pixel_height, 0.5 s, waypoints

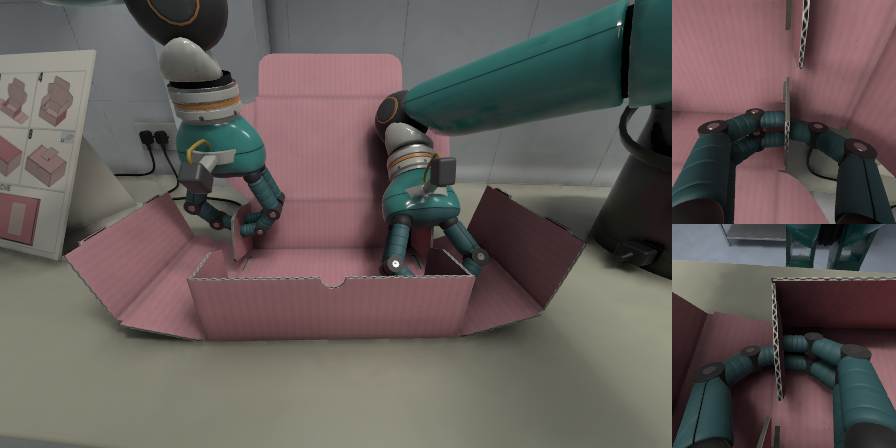R 111 198 204, 9 70 -71, -99 2 -11, 0, tips 0 -10 129, 12 5 129, -12 5 130. L -122 166 302, 0 98 20, -100 0 0, 0, tips 0 10 128, 12 -5 130, -12 -4 130. Base. Head 0 27. Camera 213, 0 46 89, 100 0 0

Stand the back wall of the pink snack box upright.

R439304009499500500500t500517487i500484487m500490495 L247226049490500500500t500483489i500514490m500513491 B500500500
